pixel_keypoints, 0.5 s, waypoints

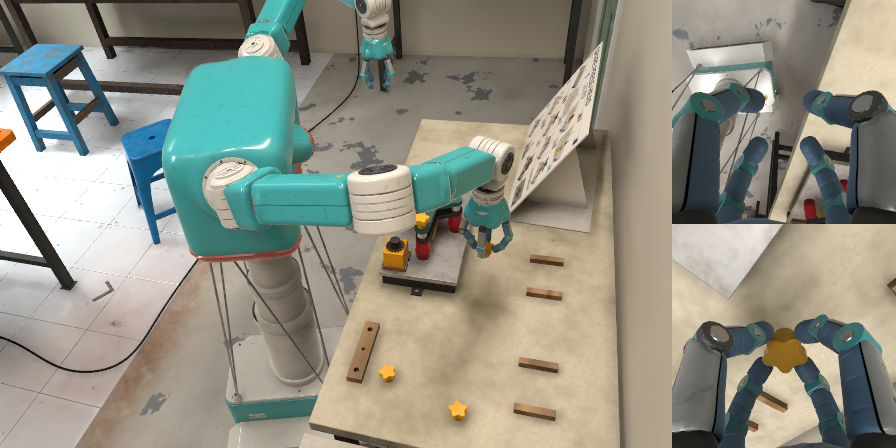R 301 43 1200, 12 75 64, 92 15 -36, 26, tips 0 -19 123, 20 0 123, 0 21 123, -22 0 123. L 114 -383 1587, 11 75 65, 76 -49 43, 41, tips 0 27 123, 27 0 123, 0 -27 123, -27 0 124. Base. Camera 983, -13 -74 -66

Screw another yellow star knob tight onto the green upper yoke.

R623371547615445537630441552t500506498i491500497m500493498r506500498 L538221500550278501532293499t500500501i501500500m500500500r500500500
